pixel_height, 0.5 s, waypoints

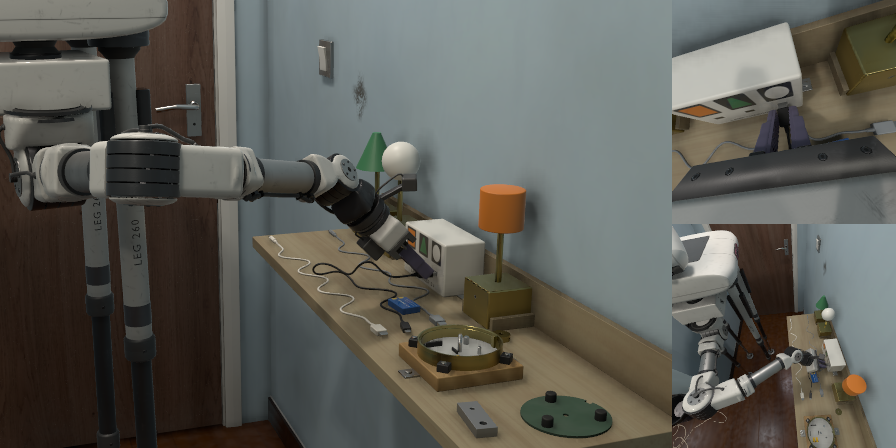R 145 472 1487, 66 71 24, 33 1 -94, 16. Base. Camera 518, 0 26 97, 100 -1 0

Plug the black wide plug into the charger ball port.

R430266046500500500484 B500500500
